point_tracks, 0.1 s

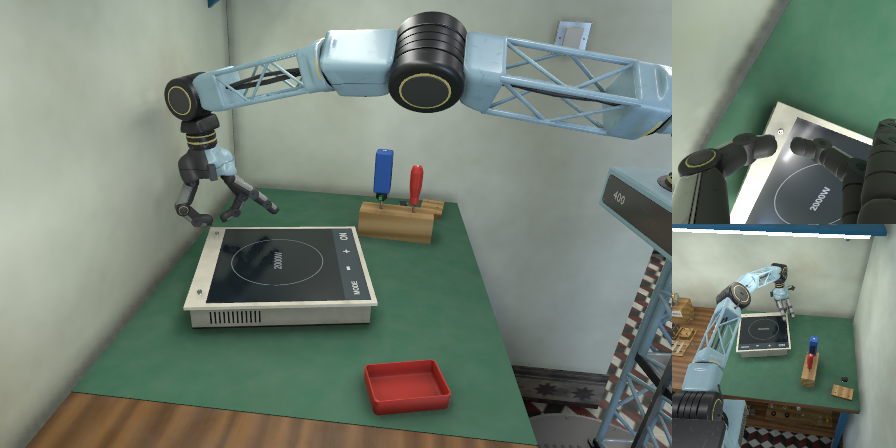R -266 -6 1043, 5 89 46, 90 -24 37, 15, tips 0 -20 158, 30 121 160, 0 18 160, -30 124 157. Base. Camera 557, 4 -90 -43
0: (206.8, 170.1, 0.987)
1: (208.4, 222.3, 1.036)
2: (223.9, 218.6, 1.049)
3: (0.000, -0.020, 0.158)
4: (0.030, 0.121, 0.160)
5: (0.000, 0.018, 0.160)
6: (-0.030, 0.124, 0.157)
base: (0.000, 0.000, 0.000)

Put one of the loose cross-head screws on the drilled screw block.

0: (206.9, 177.0, 0.993)
1: (208.6, 228.6, 1.042)
2: (223.8, 224.8, 1.055)
4: (0.030, 0.126, 0.155)
6: (-0.030, 0.125, 0.157)
